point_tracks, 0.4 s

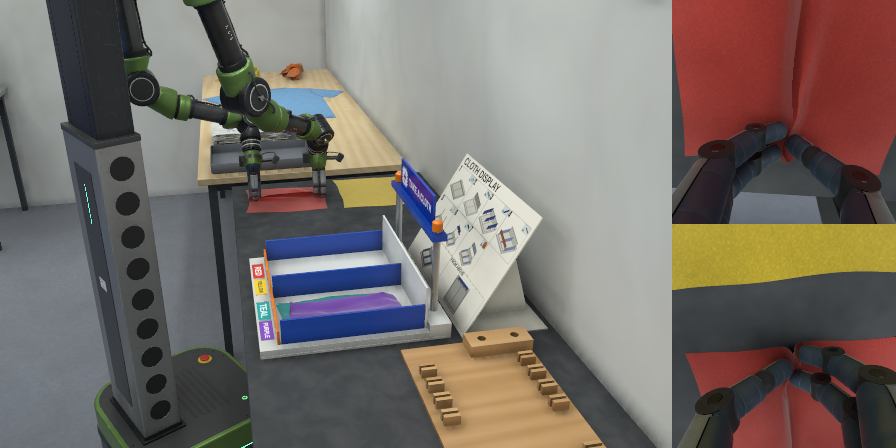R -57 -105 2149, 2 92 40, 14 39 -91, 1, tips 0 -2 143, 12 21 145, -12 11 146. L -259 -93 2125, 2 91 42, 14 41 -90, 0, tips 0 10 146, 12 -6 147, -12 -9 147. Base. Camera 795, -2 -91 -41
0: (316.2, 155.2, 2.101)
1: (317.0, 189.5, 2.159)
2: (317.8, 191.7, 2.140)
3: (0.000, -0.002, 0.143)
4: (0.012, 0.021, 0.145)
5: (-0.012, 0.011, 0.146)
10: (251.5, 158.6, 2.075)
11: (254.4, 195.3, 2.116)
12: (254.2, 192.9, 2.135)
13: (0.000, 0.010, 0.146)
14: (0.012, -0.006, 0.147)
15: (-0.012, -0.009, 0.147)
base: (0.000, 0.000, 0.000)

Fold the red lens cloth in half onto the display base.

0: (316.1, 153.8, 2.099)
1: (317.0, 188.3, 2.156)
2: (317.7, 190.4, 2.138)
3: (0.000, 0.006, 0.139)
4: (0.012, 0.016, 0.144)
5: (-0.012, 0.002, 0.143)
10: (251.4, 158.1, 2.074)
11: (254.2, 194.8, 2.115)
12: (254.0, 192.5, 2.133)
13: (0.000, -0.005, 0.139)
14: (0.012, 0.006, 0.142)
15: (-0.012, 0.004, 0.142)
